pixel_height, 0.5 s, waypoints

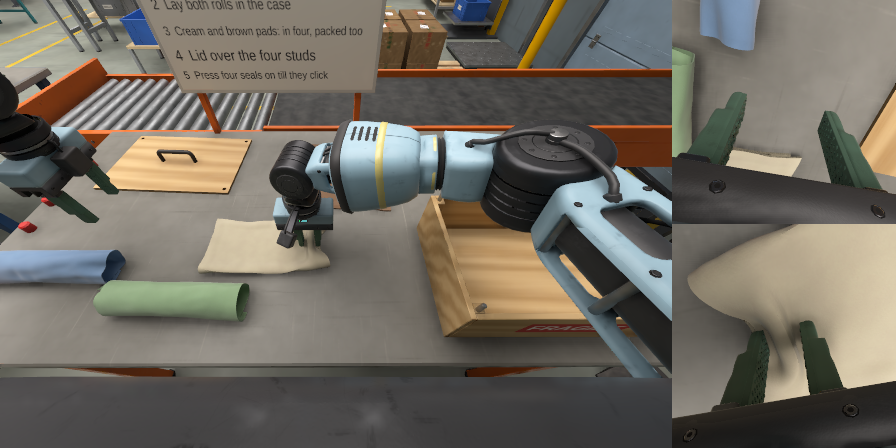R -60 461 301, 1 100 2, -100 1 1, 27. L -444 334 303, -1 100 2, 0 -2 100, 59. Base. Head 0 53. Camera 479, 0 80 60, 100 0 0

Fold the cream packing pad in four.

R307240015499500500488 L098201145 B500500500
